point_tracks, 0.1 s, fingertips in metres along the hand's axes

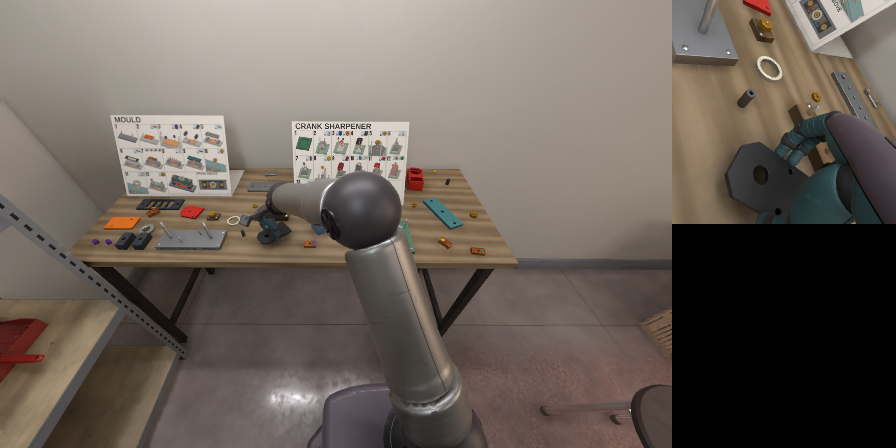R -212 24 826, 2 70 71, -65 -54 54, 53, tips 15 12 124, 24 80 125, 7 81 125, -10 42 56, -22 42 51. Base. Head 0 45. Camera 1417, 0 -71 -71
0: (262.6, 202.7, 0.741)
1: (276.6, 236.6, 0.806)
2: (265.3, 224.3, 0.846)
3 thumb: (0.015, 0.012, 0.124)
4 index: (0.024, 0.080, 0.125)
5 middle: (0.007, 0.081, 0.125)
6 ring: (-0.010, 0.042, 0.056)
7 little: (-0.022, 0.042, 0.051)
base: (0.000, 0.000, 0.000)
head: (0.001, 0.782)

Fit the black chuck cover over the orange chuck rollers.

0: (264.0, 191.4, 0.699)
1: (277.4, 226.8, 0.768)
2: (267.9, 216.8, 0.800)
3 thumb: (0.016, 0.024, 0.123)
4 index: (0.024, 0.074, 0.125)
5 middle: (0.006, 0.075, 0.124)
6 ring: (-0.011, 0.042, 0.057)
7 little: (-0.021, 0.042, 0.051)
